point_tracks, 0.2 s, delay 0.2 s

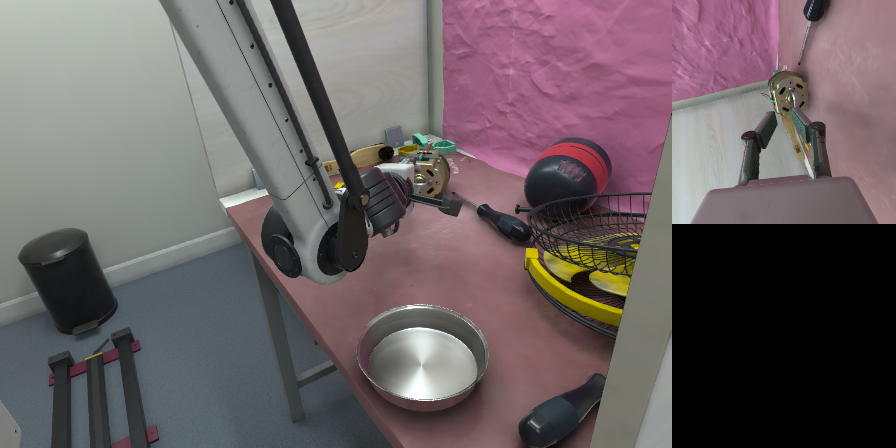R 137 -81 827, 38 -22 90, 0 97 24, 24. Camera 436, -12 -86 -49
0: (393.9, 188.3, 0.719)
1: (411.7, 165.8, 0.822)
2: (410.9, 190.2, 0.832)

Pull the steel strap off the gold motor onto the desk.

0: (400.4, 195.4, 0.782)
1: (415.9, 173.7, 0.885)
2: (415.1, 196.3, 0.895)
